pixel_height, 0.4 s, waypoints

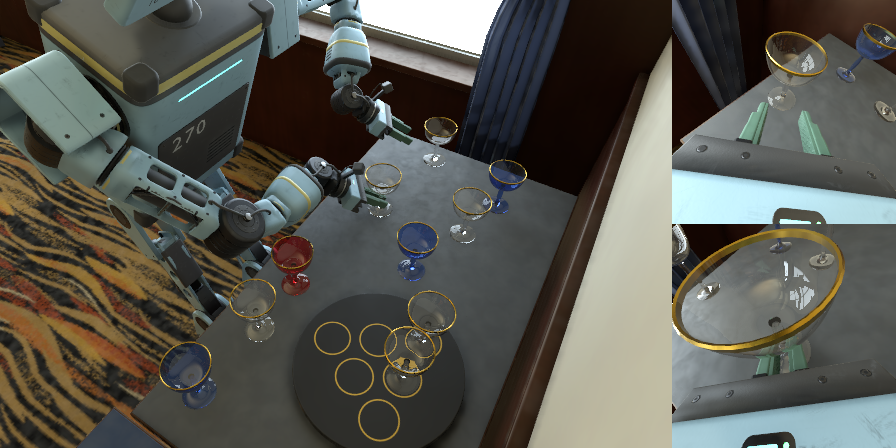R 123 891 896, 84 53 10, 12 0 -99, 12. L 205 829 1103, 84 54 -2, -1 -2 -100, 44. Base. Camera 920, 0 74 67, 100 0 0

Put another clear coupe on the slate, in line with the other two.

R370207112500508500496 L406134091 B500500500
